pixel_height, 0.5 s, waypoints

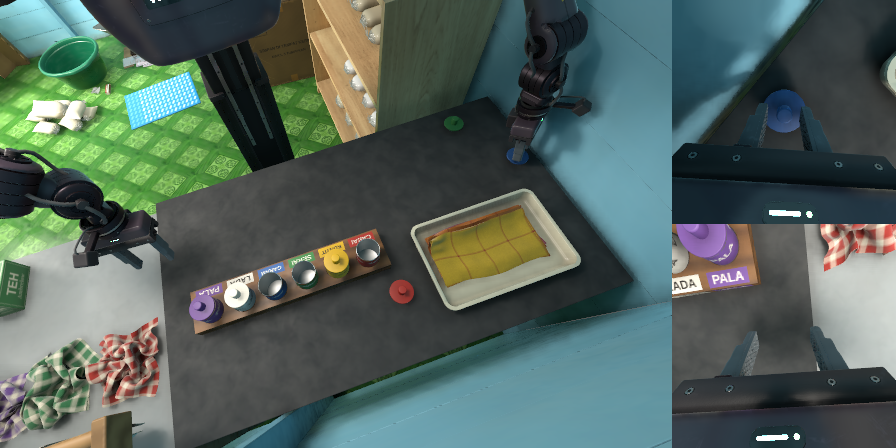R -442 581 203, 5 98 -20, -96 0 -26, 60. L 427 662 499, 21 97 -15, -57 0 -82, 36. Base. Camera 693, -7 91 42, 100 8 0

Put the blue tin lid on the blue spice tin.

R152258112500499500500 L519150027501501500474 B500500500
